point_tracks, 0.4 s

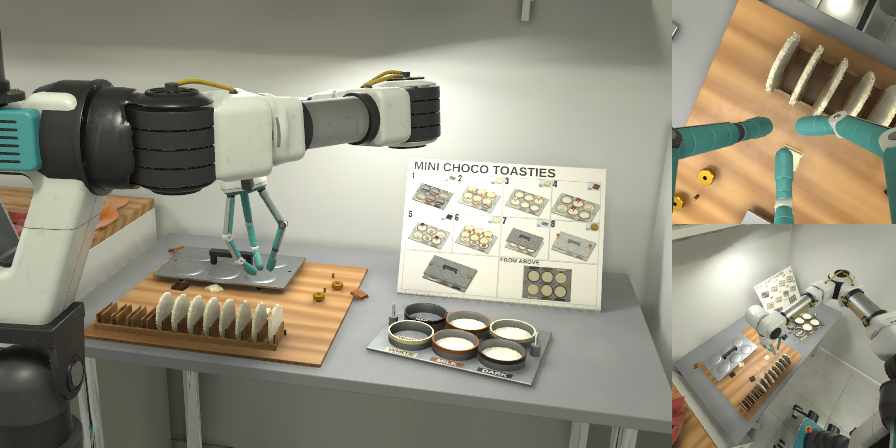R -141 78 1387, 17 96 21, -94 10 31, 22, tips 0 -17 200, 15 9 200, -15 9 200. Base. Camera 1421, 1 -95 -32
0: (246.8, 202.6, 1.362)
1: (269.8, 263.9, 1.381)
2: (249.4, 265.8, 1.394)
3: (0.000, -0.017, 0.200)
4: (0.015, 0.009, 0.200)
5: (-0.015, 0.009, 0.200)
base: (0.000, 0.000, 0.000)

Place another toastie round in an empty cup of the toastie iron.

0: (190.6, 203.0, 1.346)
1: (201.9, 268.5, 1.362)
2: (191.5, 263.0, 1.395)
